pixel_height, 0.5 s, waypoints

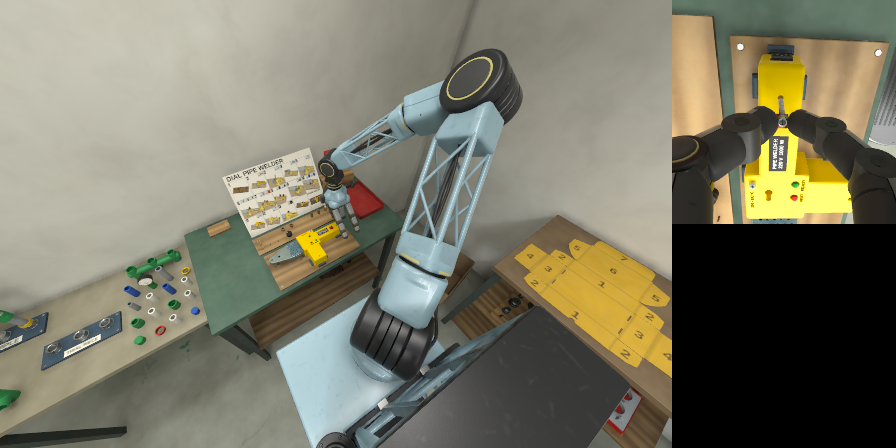R 1 762 669, 4 100 -2, 54 -4 -84, 6, tips 0 -17 176, 30 116 164, 0 13 178, -30 117 164. Base. Camera 875, 0 77 63, 100 0 0

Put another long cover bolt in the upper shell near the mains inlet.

R335216108500500500496t500501500i500500499m500498499r500503497 B500500500
